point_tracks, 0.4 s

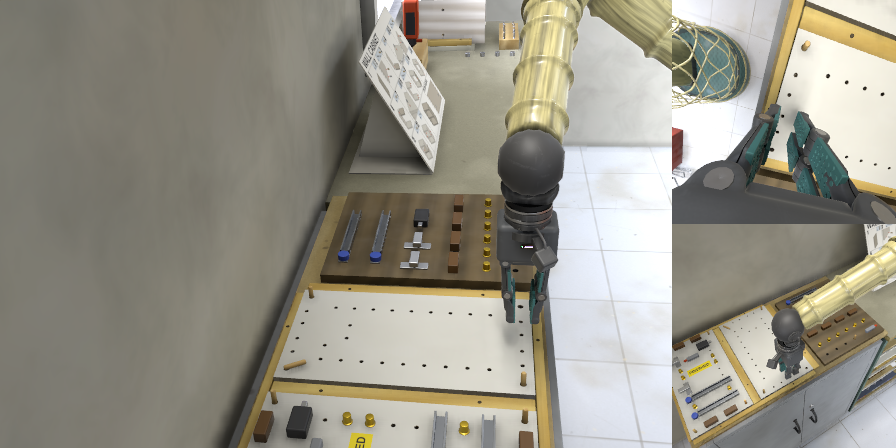R 274 117 1078, 8 85 51, -98 -2 20, 21. Base. Camera 777, -9 -85 -52
0: (525.7, 233.3, 1.017)
1: (536.0, 303.1, 1.074)
2: (507.2, 301.8, 1.082)
base: (0.000, 0.000, 0.000)

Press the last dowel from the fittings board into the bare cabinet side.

0: (522.3, 198.4, 1.098)
1: (532.1, 264.8, 1.156)
2: (505.4, 263.9, 1.164)
